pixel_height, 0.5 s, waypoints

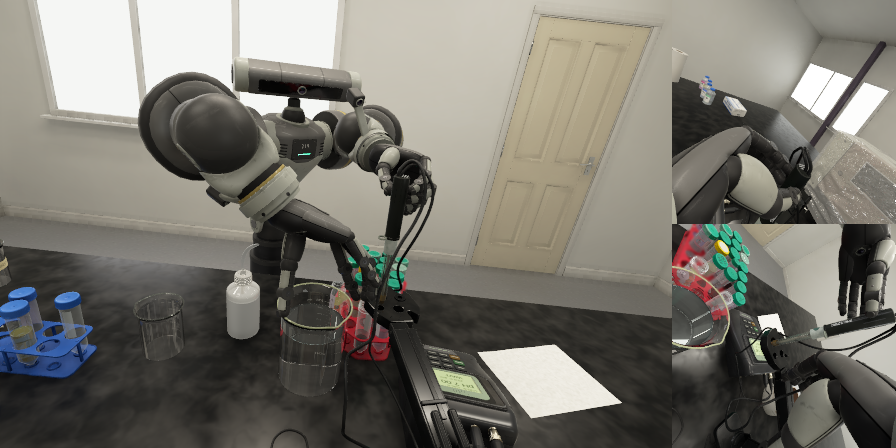R 9 215 314, 20 91 -38, 89 0 46, 80, tips 13 -8 104, 17 83 106, 3 86 106, -10 86 102, -24 85 87. L 89 105 394, -25 30 -92, -96 3 27, 11, tips 12 -28 104, 17 -53 105, 4 -51 104, -11 -47 102, -23 -49 92. Camera 475, 4 37 93, 100 -10 0

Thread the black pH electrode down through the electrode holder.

R324297260500500500501t500500501i500504499m500500500r500500500l501501499 L398189369500500500489t500485495i500510496m499504499r500502499l500500500
